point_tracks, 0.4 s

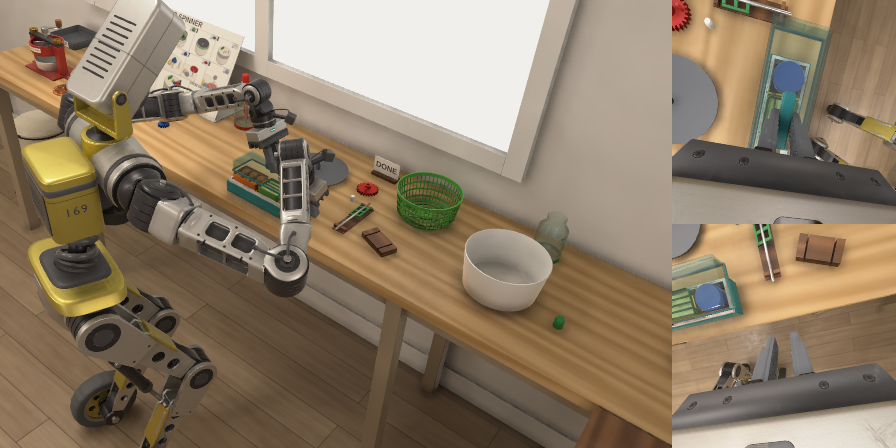R -62 -35 1576, 15 58 80, 80 41 -44, 18. L -163 -156 1758, 21 89 40, -60 44 -67, 15. Base. Camera 1081, 8 -79 -60
0: (300.5, 177.8, 1.480)
1: (303.7, 205.8, 1.585)
2: (315.8, 212.1, 1.568)
10: (264.1, 124.0, 1.710)
11: (270.9, 168.3, 1.747)
12: (279.5, 163.4, 1.770)
base: (0.000, 0.000, 0.000)

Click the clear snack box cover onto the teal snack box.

10: (261.6, 125.9, 1.721)
11: (270.4, 168.8, 1.762)
12: (275.2, 166.0, 1.776)
